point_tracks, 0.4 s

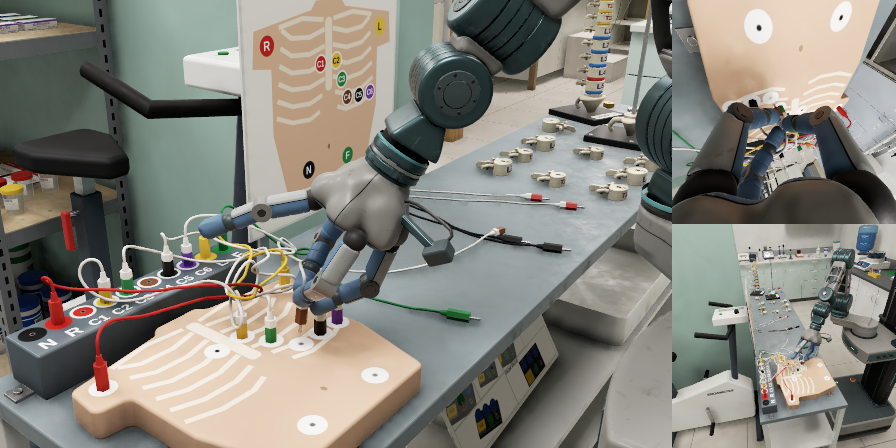R -34 70 757, -54 77 34, -84 -48 -24, 121, tips 0 -21 158, 10 0 153, 0 119 142, -10 0 154. Base. Camera 459, 0 -92 -39
0: (365.5, 200.8, 0.716)
1: (358.4, 319.2, 0.773)
2: (245.2, 257.8, 0.740)
3: (0.000, -0.021, 0.158)
4: (0.010, 0.000, 0.153)
5: (0.000, 0.119, 0.142)
6: (-0.010, 0.000, 0.154)
base: (0.000, 0.000, 0.000)

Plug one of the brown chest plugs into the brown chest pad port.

0: (352.6, 206.3, 0.718)
1: (358.2, 324.0, 0.774)
2: (239.6, 272.4, 0.746)
4: (0.000, 0.000, 0.148)
6: (0.000, 0.000, 0.148)
